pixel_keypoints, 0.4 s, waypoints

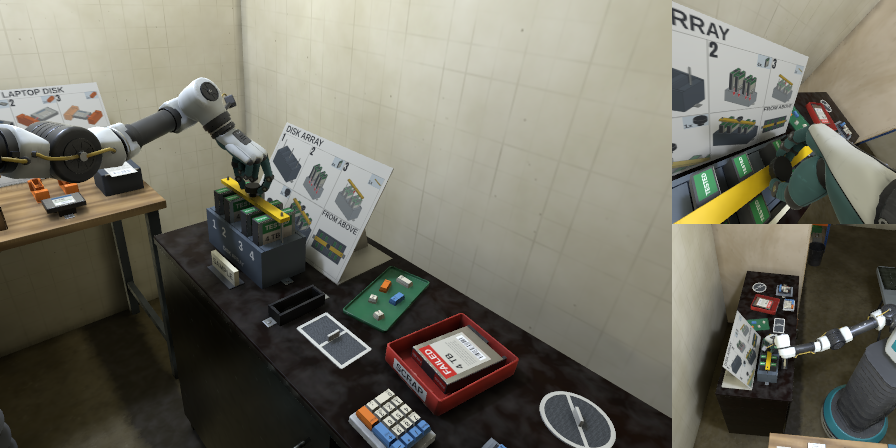R -199 -91 1051, -6 87 49, 97 17 -19, 31, tips 16 25 124, 25 70 125, 6 72 126, -10 40 59, -21 40 53. Base. Camera 638, 6 -87 -48

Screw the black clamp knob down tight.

R413368499403439500428445497t499493500i500507500m500503500r500500503l500499504 B500500500
